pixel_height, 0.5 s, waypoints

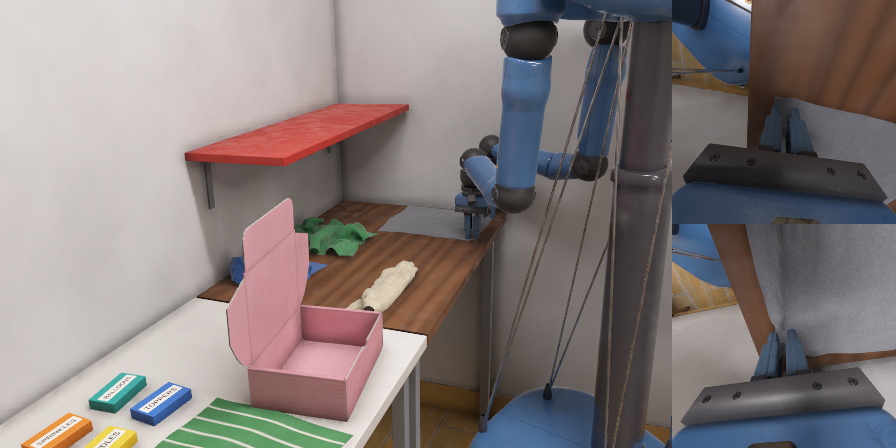R 472 629 1983, 1 100 3, -91 0 42, 13. L 376 629 1787, 0 100 0, -91 0 42, 12. Base. Camera 642, -1 31 95, 100 5 0

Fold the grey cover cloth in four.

R486214009500500500494 L468235009500501500488 B500500500
